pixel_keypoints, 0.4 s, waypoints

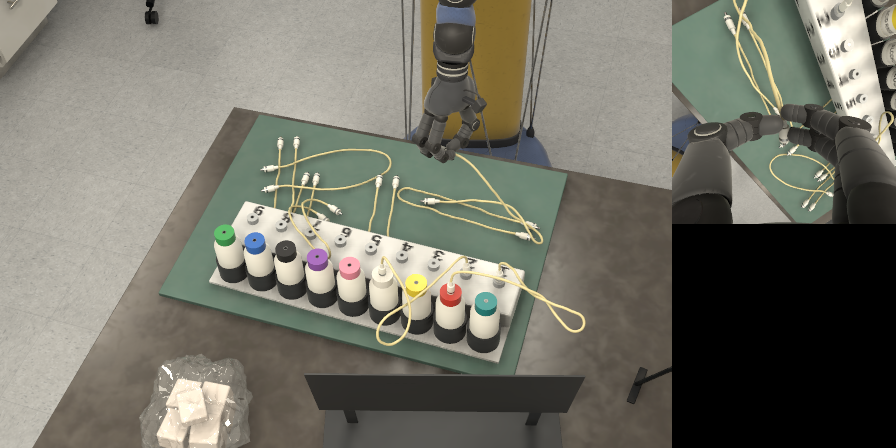R 225 -142 1887, 2 80 59, -79 37 -48, 0, tips 0 -12 158, 15 5 161, -15 15 160. Base. Camera 1548, -8 -64 -77

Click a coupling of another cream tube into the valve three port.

R613324502615412484604414484t500513492i500488492m500488494 B500500501
